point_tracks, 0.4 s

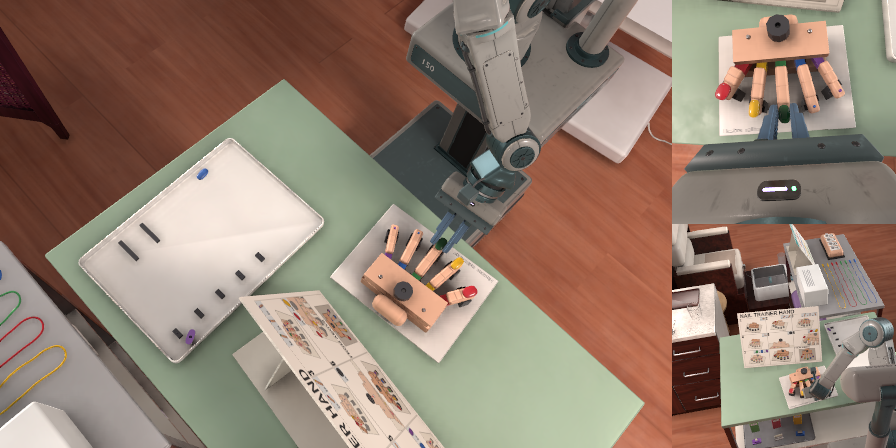R 196 32 1086, -41 73 55, -78 -59 20, 16. Base. Camera 1904, 7 -40 -91
0: (477.4, 191.1, 1.020)
1: (449.9, 246.4, 1.082)
2: (433.8, 234.6, 1.089)
base: (0.000, 0.000, 0.000)

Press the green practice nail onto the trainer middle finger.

0: (478.0, 190.0, 1.015)
1: (453.9, 248.0, 1.076)
2: (431.0, 231.2, 1.086)
